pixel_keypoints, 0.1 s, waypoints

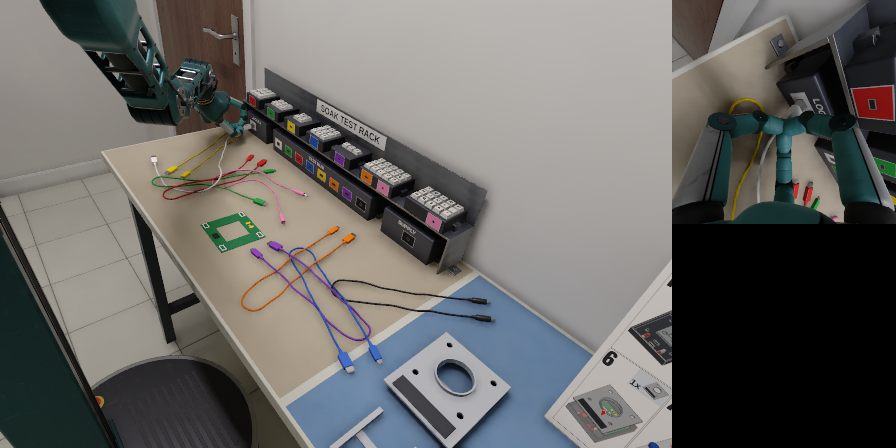R -280 -285 1203, 50 35 79, 84 3 -55, 0, tips 0 -9 137, 6 3 136, -8 5 137. Base. Camera 554, 9 -79 -60

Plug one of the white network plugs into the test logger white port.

R376321500403357500408356500t500507495i494497495m509495493 B500500500
